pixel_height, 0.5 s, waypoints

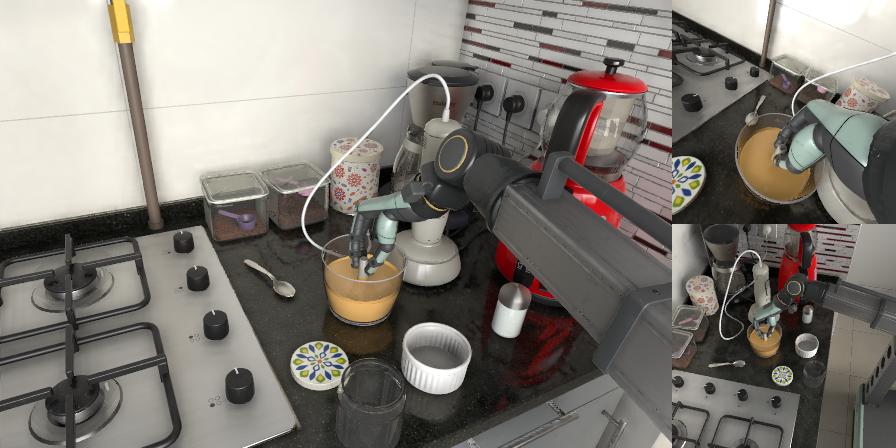R 62 412 596, -21 97 -15, -56 0 83, 7, tips 15 34 124, 24 56 126, 6 55 125, -10 40 63. Camera 493, 2 50 86, 100 -4 0

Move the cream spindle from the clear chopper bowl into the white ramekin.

R366241118500500500493t501508498i499495498m500497499r500501495
